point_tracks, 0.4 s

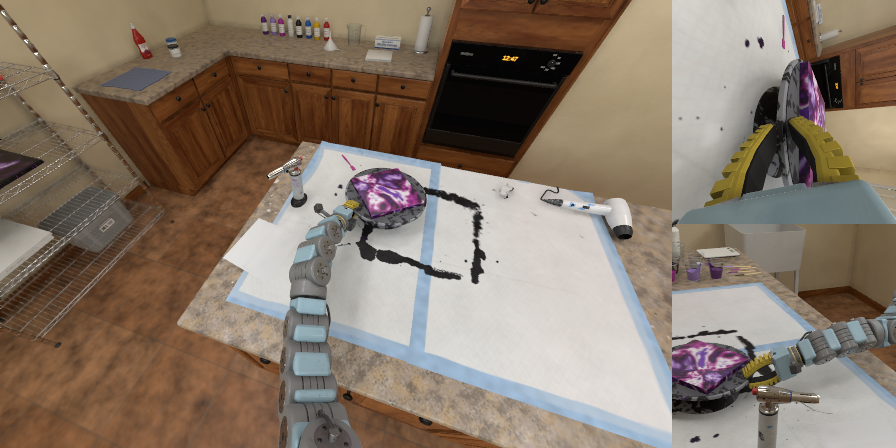R 66 -58 912, 44 -41 80, 18 -83 -52, 13. Camera 1666, 0 -62 -78
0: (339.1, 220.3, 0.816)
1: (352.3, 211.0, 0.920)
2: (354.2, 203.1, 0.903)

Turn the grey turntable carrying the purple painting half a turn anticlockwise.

0: (354.1, 230.5, 0.791)
1: (360.5, 217.9, 0.900)
2: (361.9, 210.6, 0.886)
